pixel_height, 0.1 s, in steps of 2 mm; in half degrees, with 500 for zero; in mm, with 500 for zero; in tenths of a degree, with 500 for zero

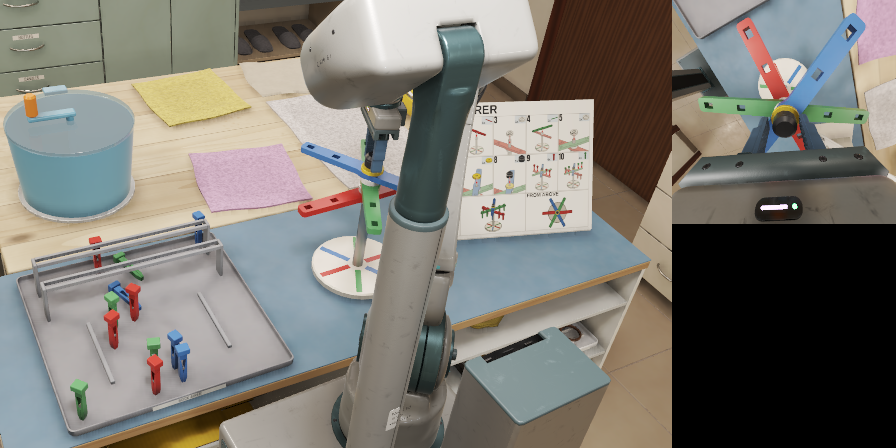R 156 803 1273, 0 100 -1, -19 1 98, 43. Base. Camera 1901, 6 60 80, 99 -10 0

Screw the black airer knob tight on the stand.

R373157549501441501500 B500500500
